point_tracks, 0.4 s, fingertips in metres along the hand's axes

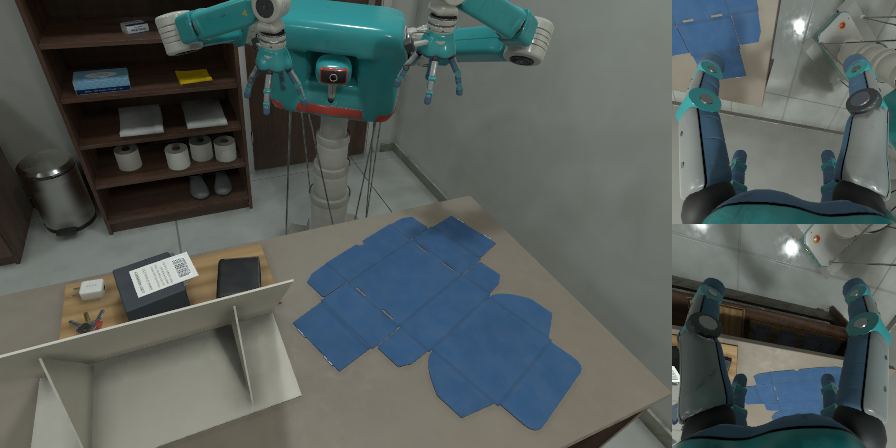R -152 -317 1033, -6 75 65, 98 16 -10, 126, tips 0 -73 123, 72 0 123, 0 72 123, -72 0 123. L 218 -325 974, -6 75 65, -98 -16 10, 126, tips 0 73 123, 73 0 123, 0 -73 123, -73 0 123. Base. Camera 1531, 6 -76 -65
0: (272.3, 47.3, 0.955)
1: (246.3, 93.0, 1.040)
2: (302.7, 100.5, 1.026)
3 thumb: (0.000, -0.073, 0.123)
4 index: (0.072, 0.000, 0.123)
5 middle: (0.000, 0.072, 0.123)
6 ring: (-0.072, 0.000, 0.123)
10: (438.7, 32.2, 0.895)
11: (396.6, 81.8, 0.981)
12: (458.6, 89.8, 0.967)
13 thumb: (0.000, 0.073, 0.123)
14 index: (0.073, 0.000, 0.123)
15 middle: (0.000, -0.073, 0.123)
16 ring: (-0.073, 0.000, 0.123)
base: (0.000, 0.000, 0.000)

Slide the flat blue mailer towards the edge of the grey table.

0: (272.8, 47.0, 0.955)
1: (246.7, 92.7, 1.040)
2: (303.1, 100.2, 1.027)
10: (439.0, 31.8, 0.896)
11: (396.8, 81.5, 0.981)
12: (458.8, 89.5, 0.967)
base: (0.083, -0.001, 0.282)
